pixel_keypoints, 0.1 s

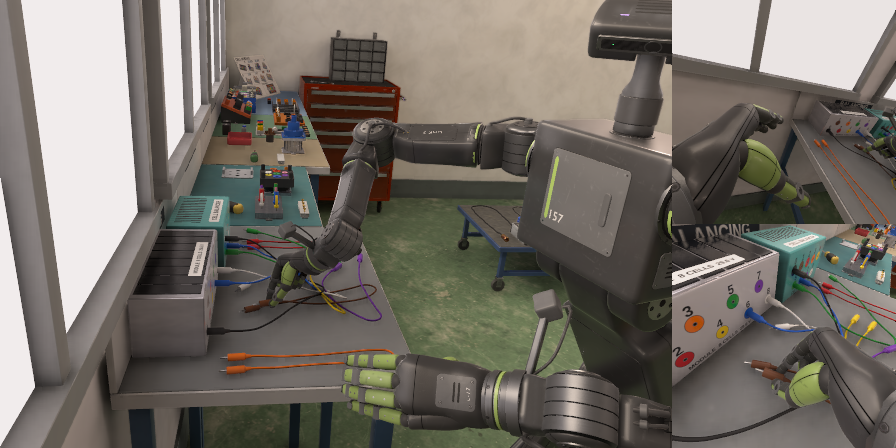R -133 156 1152, -47 87 16, -37 -36 86, 2, tips 16 35 124, 16 58 125, 6 45 63, -10 41 57, -21 41 52. L 73 182 683, -33 19 92, 93 20 30, 96, tips 15 12 123, 21 -106 124, 4 -106 125, -13 -107 122, -28 -104 102. Base. Camera 602, 6 -93 -36

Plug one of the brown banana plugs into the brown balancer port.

R463522494437598497436593492t500507498i501492498m500500500r499501499l500501499 L608728500 B500500500
